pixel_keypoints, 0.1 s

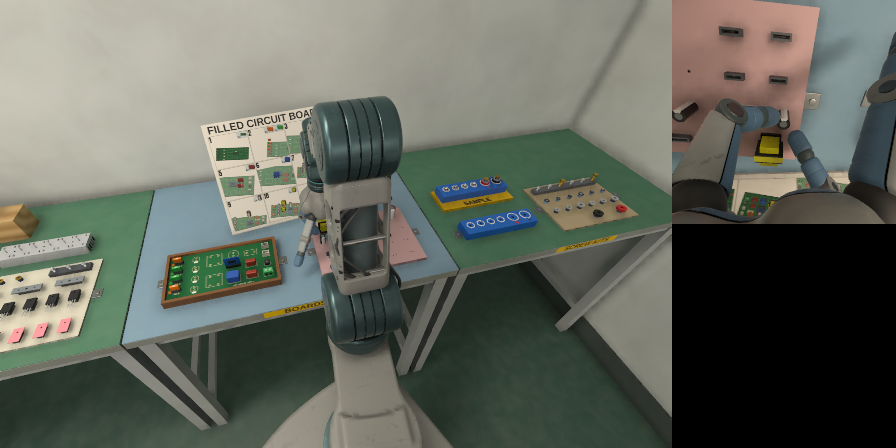R -36 22 853, 0 70 71, -90 -31 30, 20, tips 0 -20 157, 124 0 138, 0 19 157, -124 0 138. Base. Head -37 45. Camera 1435, 0 -70 -71

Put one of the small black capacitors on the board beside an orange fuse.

R484465509493519507478510510t500500500i500500500m500500500r500500500 B500500500 E501500
